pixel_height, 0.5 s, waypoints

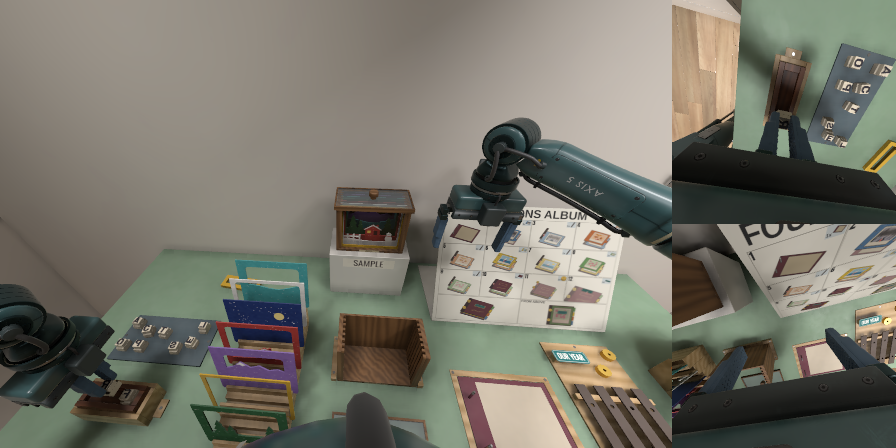R 268 342 377, 0 100 0, 99 0 -10, 110. L -406 479 169, -1 100 1, 7 -1 100, 14. Base. Camera 593, 0 61 79, 100 0 0

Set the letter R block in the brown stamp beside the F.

R466242251 L101384108500500500495 B500500500
